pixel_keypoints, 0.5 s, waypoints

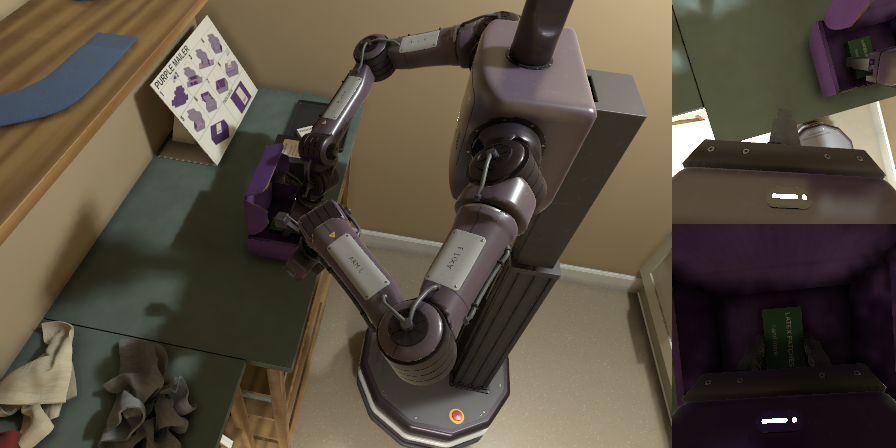R -128 1 1331, -45 53 72, 19 -73 66, 53. L -95 104 1103, -39 43 82, 52 -63 58, 0. Base. Camera 1823, 4 -66 -75

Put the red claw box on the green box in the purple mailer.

R470462501449516498457482504 L476536500461560502454572498 B500500500
